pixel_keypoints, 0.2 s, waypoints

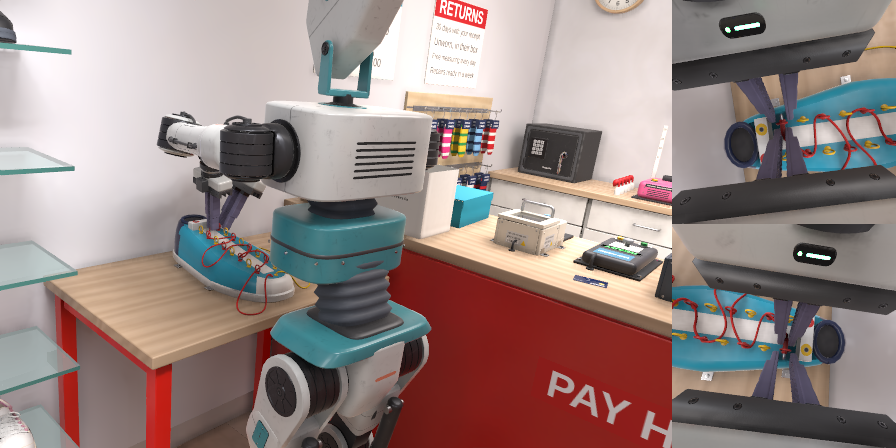R -341 0 1668, -46 89 2, -72 -39 58, 20. L -368 2 1636, -10 87 48, 71 40 -58, 7. Base. Camera 1357, 10 -96 -26

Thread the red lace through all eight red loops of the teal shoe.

R406446500392502500384494500 L377445502379501504376498501 B500500500
